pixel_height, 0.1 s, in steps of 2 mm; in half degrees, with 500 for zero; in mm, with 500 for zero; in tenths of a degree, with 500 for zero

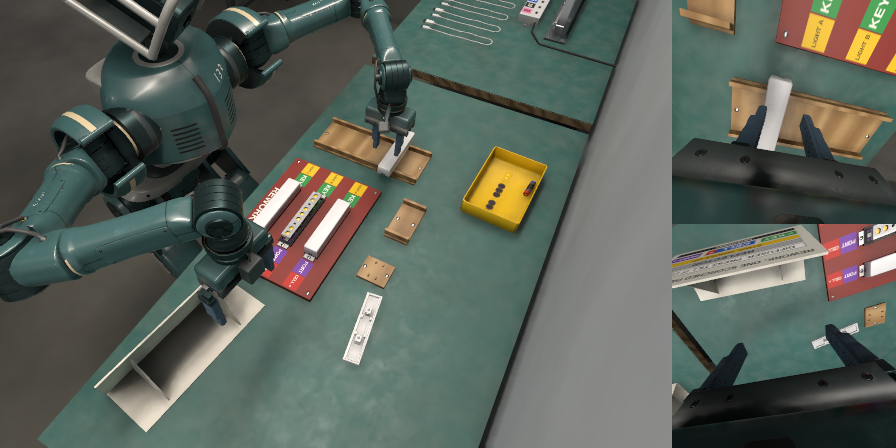R -156 687 394, 0 100 0, 56 0 83, 110. L 119 845 892, -1 100 0, -88 -1 48, 48. Base. Camera 1682, -1 79 61, 100 1 0

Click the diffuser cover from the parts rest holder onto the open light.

R243289497 L395141416500501499500 B500500500
